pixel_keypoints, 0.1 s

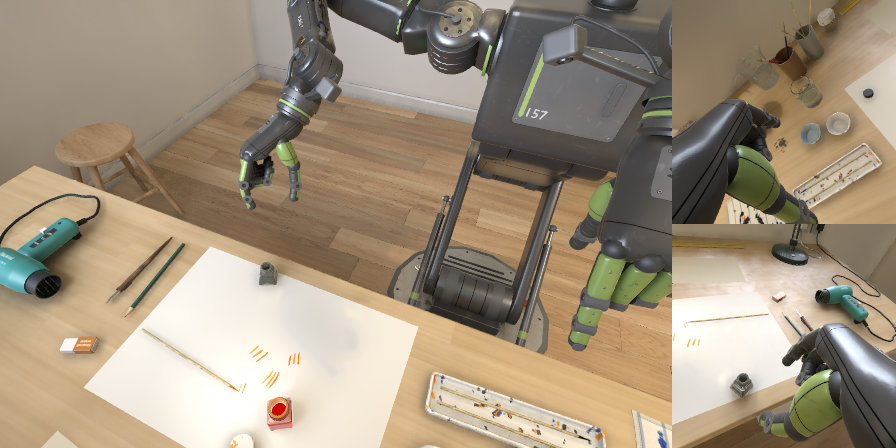R -108 -44 628, 7 91 40, -93 20 -30, 37, tips 15 11 124, 15 83 125, 6 43 74, -10 40 66, -22 39 59. L 225 55 341, 0 69 72, 41 -66 63, 72, tips 15 12 123, 16 -105 124, 6 -43 74, -10 -40 66, -21 -39 60. Camera 559, 1 -69 -72

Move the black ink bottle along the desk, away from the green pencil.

R425383528451485507414492517t500500500i500500500m500500500r500500500l500500500 L825438500741539496742646504t500500500i500500500m500500500r500500501l499500500
